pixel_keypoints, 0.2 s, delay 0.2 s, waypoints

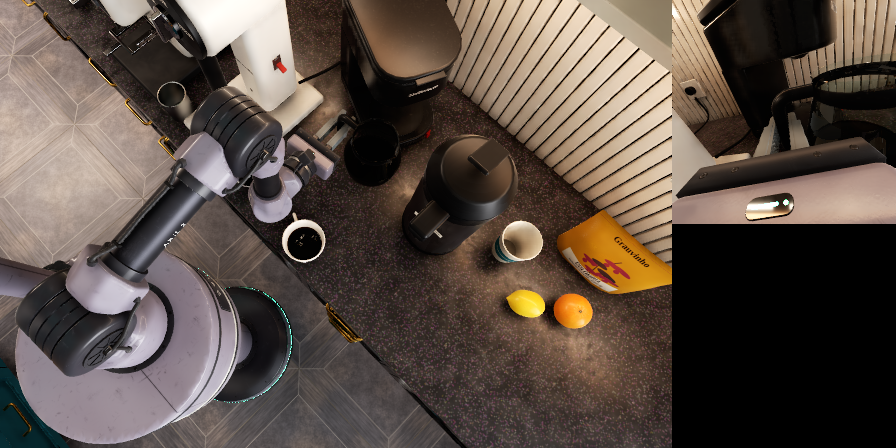R 22 -236 1062, 61 -71 36, 78 61 -13, 16. Camera 1083, 0 -25 -97

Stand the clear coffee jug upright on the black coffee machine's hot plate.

R500380504511316507520320510
